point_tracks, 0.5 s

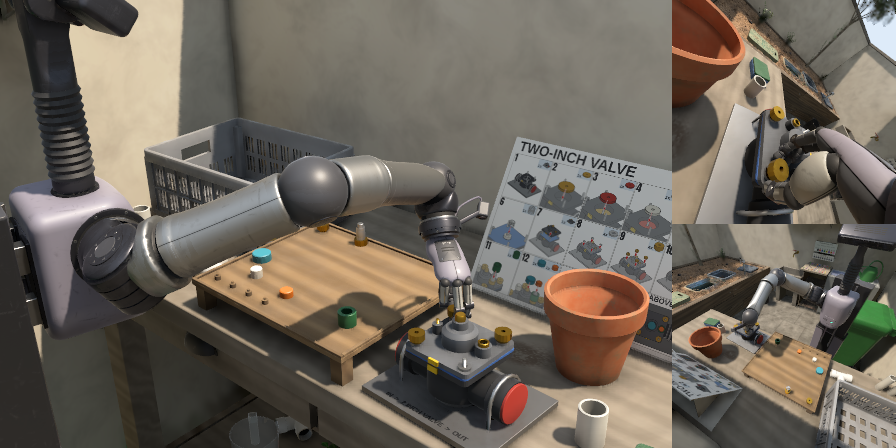R 186 135 1231, 4 90 42, 15 41 -90, 24, tips 11 20 104, 20 57 105, 5 56 105, -8 34 52. Base. Camera 768, -4 -91 -42
0: (456.9, 240.6, 1.181)
1: (450.9, 302.6, 1.251)
2: (459.2, 317.3, 1.211)
3: (0.011, 0.020, 0.104)
4: (0.020, 0.057, 0.105)
5: (0.005, 0.056, 0.105)
6: (-0.008, 0.034, 0.052)
base: (0.000, 0.000, 0.000)

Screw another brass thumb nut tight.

0: (456.6, 240.7, 1.179)
1: (439.3, 308.4, 1.236)
2: (470.4, 311.2, 1.225)
3: (0.011, 0.018, 0.104)
4: (0.020, 0.059, 0.105)
5: (0.005, 0.059, 0.105)
6: (-0.008, 0.034, 0.054)
